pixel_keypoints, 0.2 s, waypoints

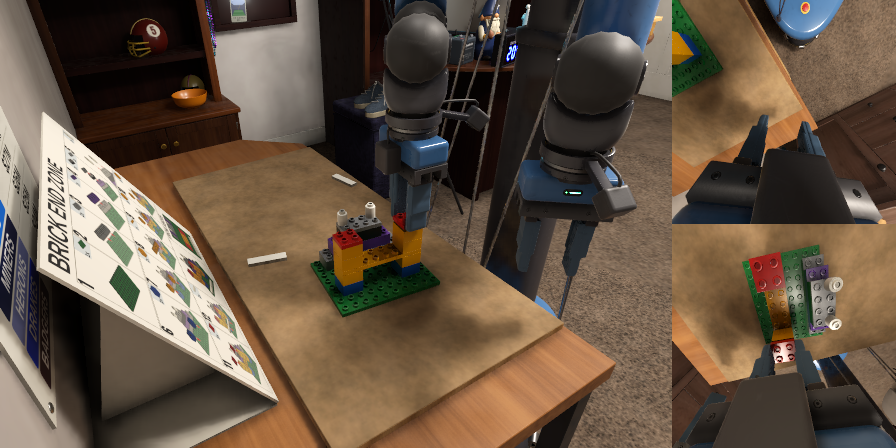R 103 -14 623, 4 84 53, -40 -48 78, 31. L 260 44 538, 4 84 54, 98 8 -20, 44. Base. Camera 446, -4 -84 -54

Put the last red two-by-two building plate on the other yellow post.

R576367503575491523568481484 L732420500 B500500500
